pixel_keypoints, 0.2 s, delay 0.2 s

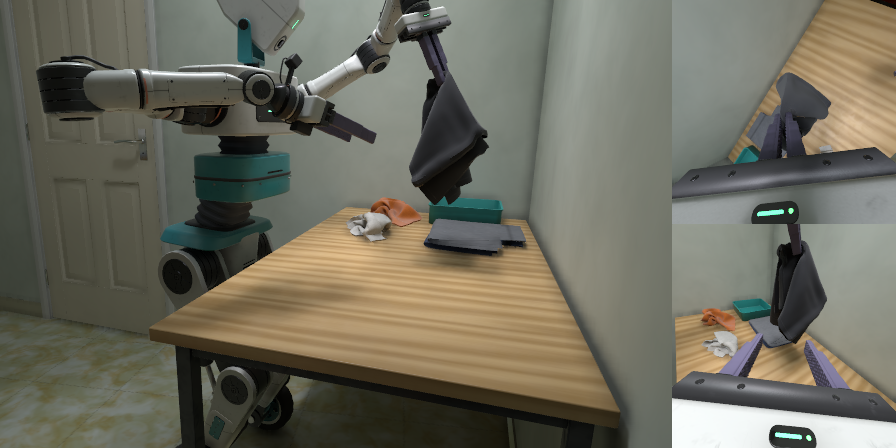R 48 -195 990, 78 23 59, 55 19 -81, 78. L 263 -356 1093, 37 93 2, -87 35 -36, 8. Base. Camera 1120, 2 -98 -22

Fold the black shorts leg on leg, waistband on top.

R477337500 L588214500602283501609281499
